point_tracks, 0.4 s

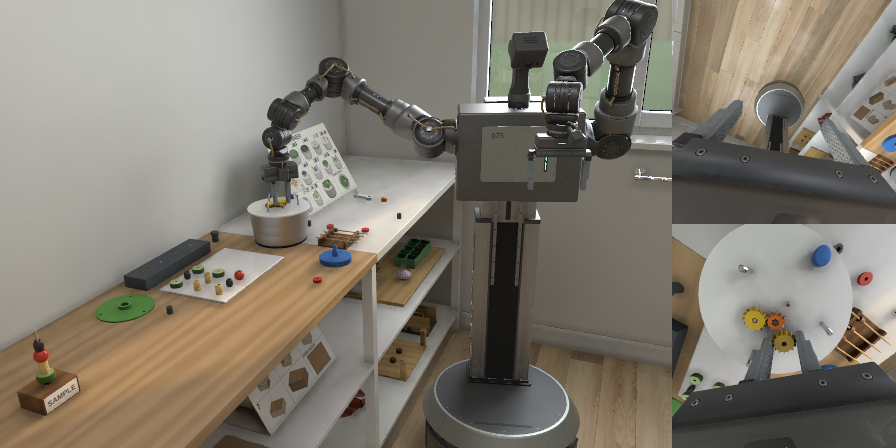R -175 -76 1975, 4 94 35, 92 -17 34, 31. L 534 -96 1480, 4 94 35, -98 -2 18, 110. Base. Camera 743, -4 -94 -34
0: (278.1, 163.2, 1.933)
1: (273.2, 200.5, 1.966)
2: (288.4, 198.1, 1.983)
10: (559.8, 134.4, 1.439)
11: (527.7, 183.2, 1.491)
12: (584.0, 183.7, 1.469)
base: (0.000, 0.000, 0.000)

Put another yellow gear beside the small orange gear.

0: (278.4, 166.8, 1.937)
1: (278.1, 203.2, 1.975)
2: (284.0, 202.3, 1.982)
